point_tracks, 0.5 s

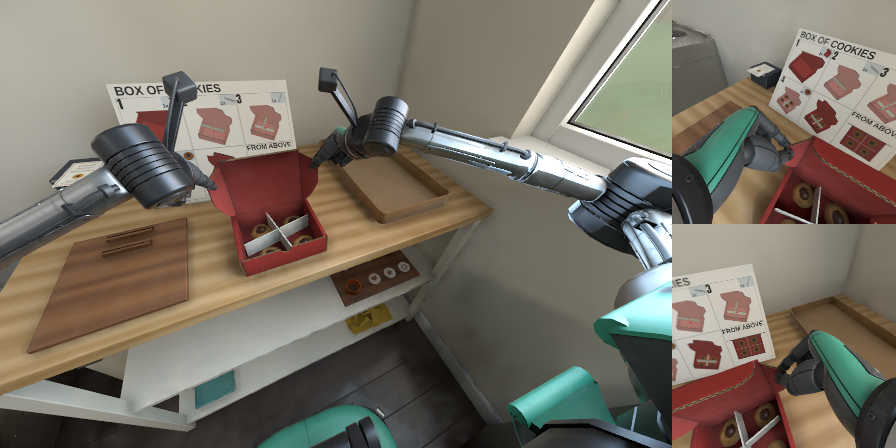R -48 -140 509, -68 40 61, 23 -68 70, 0, tips 15 39 124, 17 51 126, 7 45 62, -11 42 56, -22 41 51. L -249 -75 431, 17 9 98, 96 22 -18, 0, tips 15 -39 124, 17 -51 125, 7 -45 63, -10 -43 56, -22 -42 51. Base. Camera 430, 5 -71 -71
0: (352.5, 126.4, 0.436)
1: (312.7, 163.7, 0.502)
2: (315.3, 159.4, 0.516)
3: (0.015, 0.039, 0.124)
4: (0.017, 0.051, 0.126)
5: (0.007, 0.045, 0.062)
6: (-0.011, 0.042, 0.056)
7: (-0.022, 0.041, 0.051)
10: (142.3, 161.9, 0.313)
11: (209.9, 185.0, 0.429)
12: (201.1, 183.1, 0.433)
13: (0.015, -0.039, 0.124)
14: (0.017, -0.051, 0.125)
15: (0.007, -0.045, 0.063)
16: (-0.010, -0.043, 0.056)
17: (-0.022, -0.042, 0.051)
base: (0.000, 0.000, 0.000)

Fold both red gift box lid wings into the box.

0: (347.7, 135.1, 0.411)
1: (308.6, 165.7, 0.493)
2: (314.1, 162.4, 0.506)
3: (0.018, 0.062, 0.115)
4: (0.021, 0.029, 0.115)
6: (-0.011, 0.043, 0.056)
7: (-0.021, 0.040, 0.052)
10: (155.0, 168.1, 0.310)
11: (215.8, 185.5, 0.428)
12: (206.0, 184.9, 0.430)
13: (0.020, -0.060, 0.116)
14: (0.021, -0.029, 0.114)
17: (-0.021, -0.042, 0.051)
